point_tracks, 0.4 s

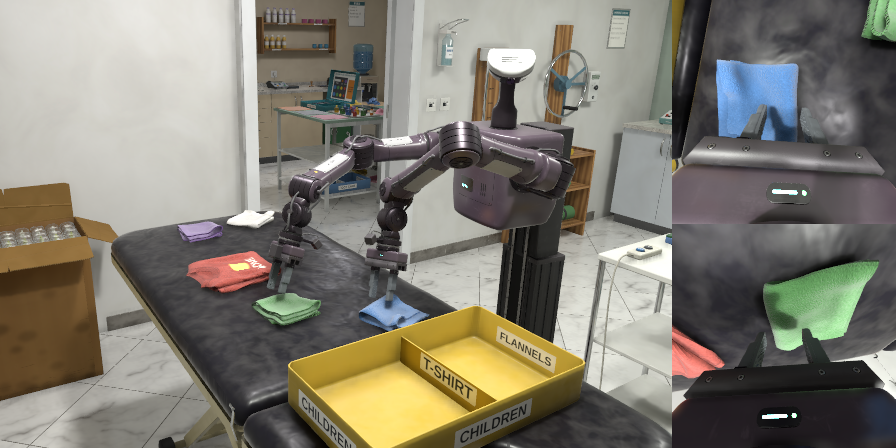R -164 174 1679, -27 96 -5, 57 12 -81, 51. L 122 192 1639, -15 99 -4, -71 -8 70, 48. Base. Camera 1576, 2 -95 -31
0: (287.5, 244.0, 1.685)
1: (269.6, 283.3, 1.708)
2: (282.3, 288.4, 1.650)
10: (386.5, 250.0, 1.644)
11: (370.5, 291.9, 1.663)
12: (389.8, 296.0, 1.615)
base: (0.000, 0.000, 0.000)

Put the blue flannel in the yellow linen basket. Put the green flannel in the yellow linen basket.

0: (287.8, 252.8, 1.693)
1: (269.9, 291.7, 1.715)
2: (282.7, 297.1, 1.658)
10: (385.9, 258.9, 1.651)
11: (370.1, 300.6, 1.670)
12: (389.4, 304.9, 1.623)
